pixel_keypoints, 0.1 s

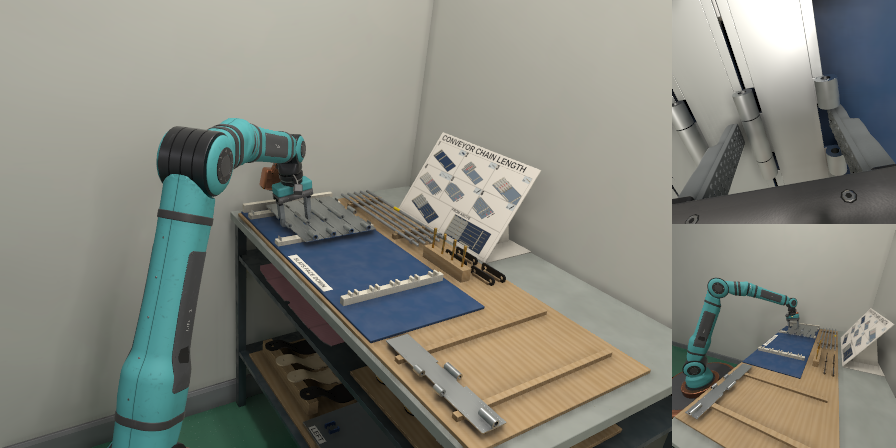R -122 -16 1655, 5 88 47, -86 28 -42, 72. Camera 705, 7 -91 -40

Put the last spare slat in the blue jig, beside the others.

R456426494
